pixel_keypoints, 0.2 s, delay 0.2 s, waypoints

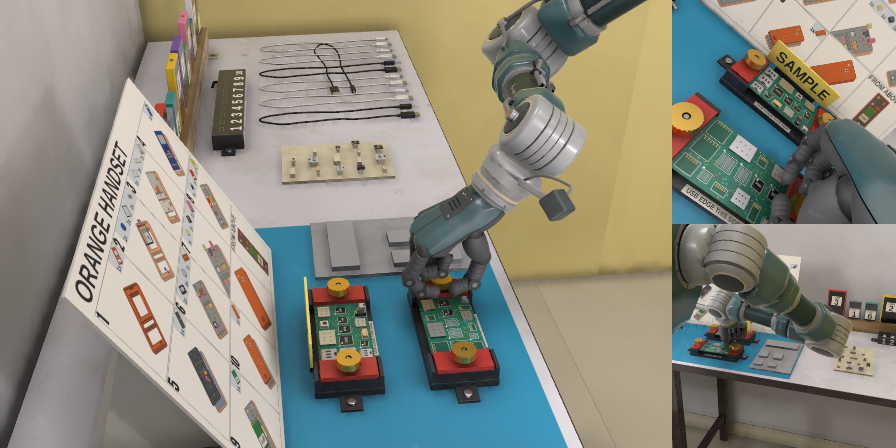R 127 87 944, 1 84 53, -99 9 -12, 3, tips 18 33 107, 18 59 108, 6 43 70, -10 41 62, -21 40 56. Base. Camera 616, -2 -84 -54

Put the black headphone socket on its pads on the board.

R612468494616595495595598494t500500500i500500500m500500503r500500503l500499503 B500500500
